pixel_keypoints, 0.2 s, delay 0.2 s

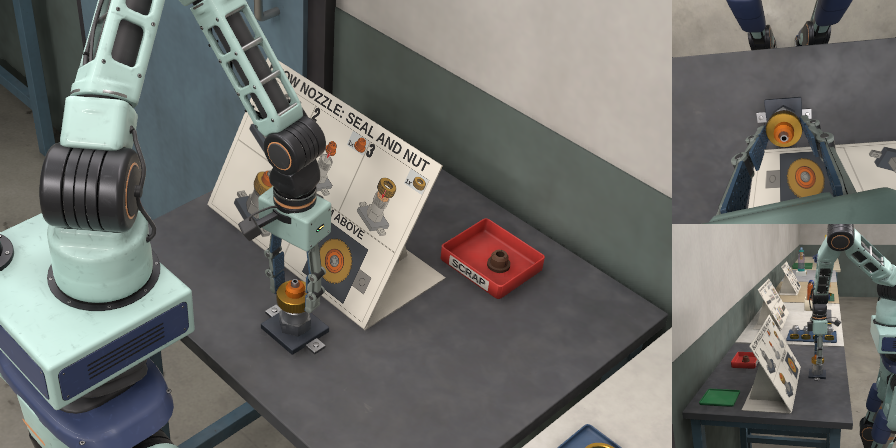R -65 102 1763, -2 76 65, -80 -41 45, 57. Base. Camera 2111, 3 -76 -65

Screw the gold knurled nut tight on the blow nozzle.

R458509500458618495458574504 B500500500
